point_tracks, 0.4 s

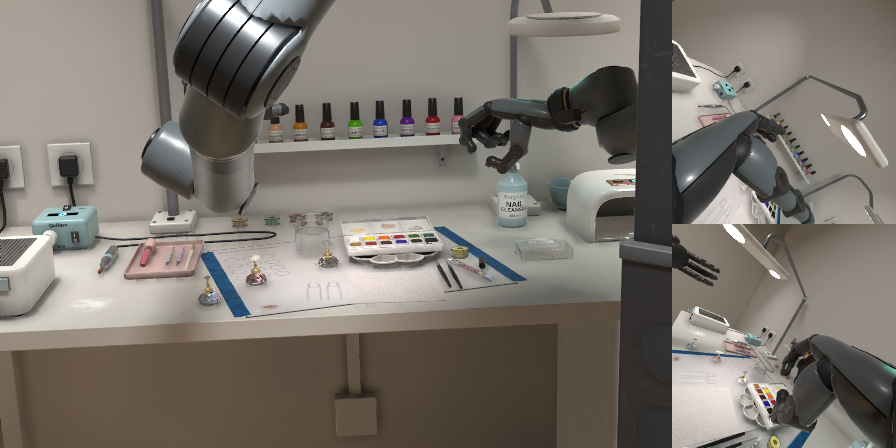R 217 -99 1609, -50 77 40, -67 -63 39, 9, tips 18 28 107, 25 63 109, 6 44 75, -13 40 67. L -114 -153 1427, 73 -27 62, 66 8 -74, 96, tips 17 13 122, 29 -106 124, 6 -107 125, -18 -107 121. Camera 497, -4 -97 -25
0: (522.8, 93.1, 1.561)
1: (484.9, 163.7, 1.604)
2: (471.0, 152.0, 1.615)
3: (0.018, 0.028, 0.107)
4: (0.025, 0.063, 0.109)
5: (0.006, 0.044, 0.075)
6: (-0.013, 0.040, 0.067)
10: (176.5, 128.7, 1.353)
11: (276.8, 109.3, 1.384)
12: (224.9, 109.3, 1.470)
13: (0.017, 0.013, 0.122)
14: (0.029, -0.106, 0.124)
15: (0.006, -0.107, 0.125)
16: (-0.018, -0.107, 0.121)

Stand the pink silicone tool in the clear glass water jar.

0: (511.1, 108.9, 1.558)
1: (478.7, 176.6, 1.618)
2: (463.9, 166.5, 1.623)
3: (0.018, 0.029, 0.107)
10: (176.6, 128.7, 1.353)
11: (277.0, 109.3, 1.384)
12: (225.0, 109.3, 1.470)
